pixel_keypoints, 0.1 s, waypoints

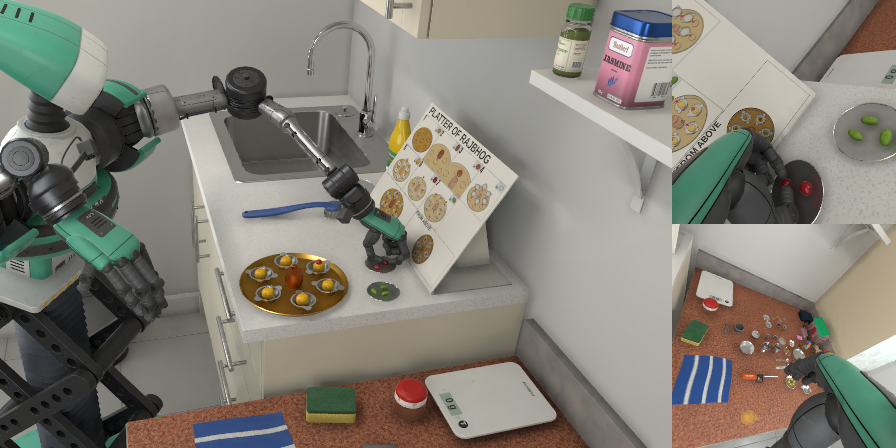R -298 98 931, -6 87 50, 96 19 -21, 96, tips 15 -12 123, 21 106 124, 4 106 125, -13 107 122, -28 104 102. L 114 90 1498, 1 86 50, -99 -5 11, 2, tips 17 -33 107, 19 -56 109, 6 -43 74, -10 -41 66, -21 -39 60. Base. Camera 813, 6 -87 -50

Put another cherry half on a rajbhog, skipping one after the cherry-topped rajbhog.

R278491500t500500500 L551486498546556498554556499t500498498i500503498m500500496r500500496l500500498 B500500500
